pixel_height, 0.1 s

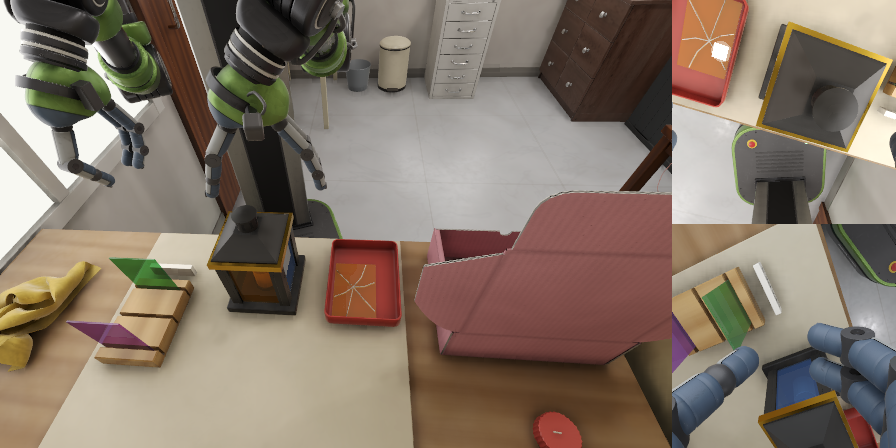R -338 290 391, 0 100 0, 38 0 92, 30, tips 0 -24 145, 12 23 147, -12 23 146. L -109 291 346, -1 99 -10, -99 -3 -16, 126, tips 0 75 145, 12 -74 147, -12 -74 147. Base. Camera 547, -3 74 67, 100 4 0

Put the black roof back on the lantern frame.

R118166257500500500501t500500500i500501500m500500500 L304171258496486502499t500500500i500500500m500500500 B500500500
